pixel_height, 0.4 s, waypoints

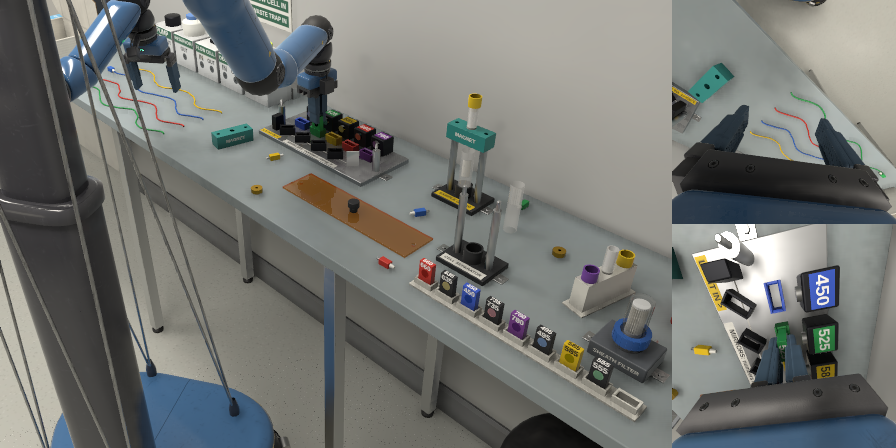R -43 761 1608, 0 100 0, 72 0 69, 11. L -442 671 1599, 7 99 14, -97 4 24, 94. Base. Camera 824, 0 56 83, 100 0 0

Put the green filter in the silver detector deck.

R317118057499500500489 L156084152500500500500 B500500500
